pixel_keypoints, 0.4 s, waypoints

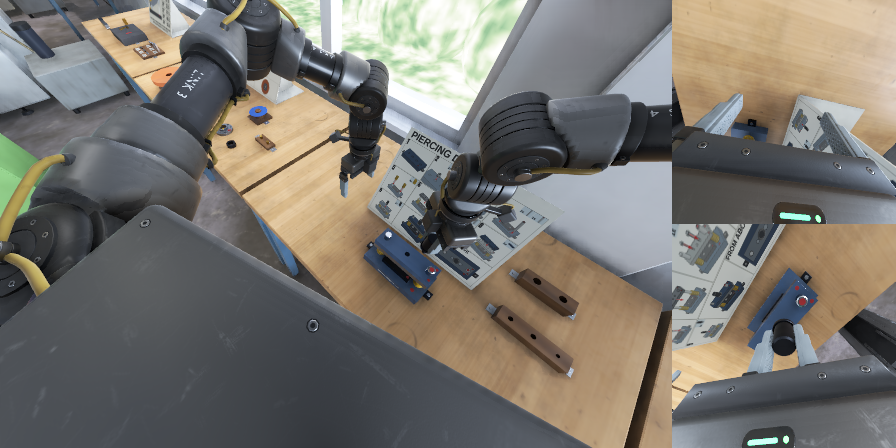R 220 42 515, 1 53 85, 9 85 -53, 28. L 68 -128 696, 0 53 85, 72 -59 36, 109. Base. Camera 676, 0 -53 -85

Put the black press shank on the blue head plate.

R595485582574516560580537573 L524391499534422499506454499
